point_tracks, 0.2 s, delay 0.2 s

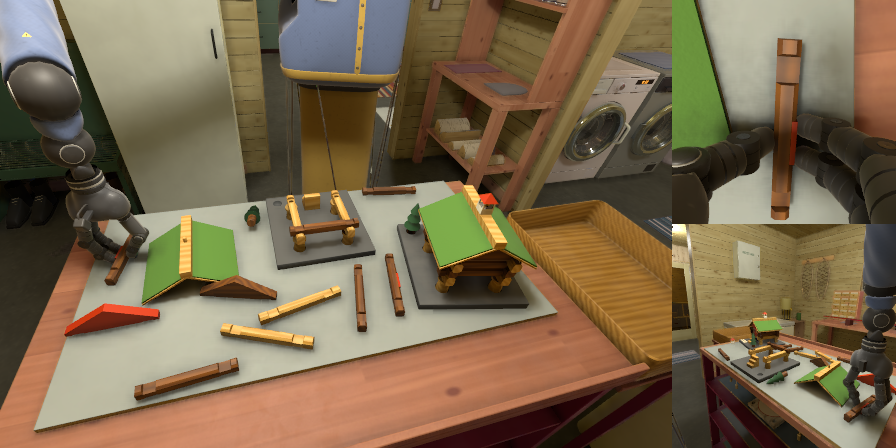R -487 61 781, -5 76 65, -100 2 -9, 14, tips 0 -18 176, 15 18 178, -15 19 178. Base. Camera 617, 5 -76 -65
0: (100.3, 208.4, 0.703)
1: (129.2, 249.5, 0.783)
2: (113.4, 249.9, 0.780)
3: (0.000, -0.018, 0.176)
4: (0.015, 0.018, 0.178)
5: (-0.015, 0.019, 0.178)
base: (0.000, 0.000, 0.000)

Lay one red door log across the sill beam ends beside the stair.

0: (94.1, 192.3, 0.678)
1: (121.3, 236.6, 0.757)
2: (111.6, 236.8, 0.755)
3: (0.000, -0.008, 0.172)
4: (0.015, 0.009, 0.175)
5: (-0.015, 0.012, 0.175)
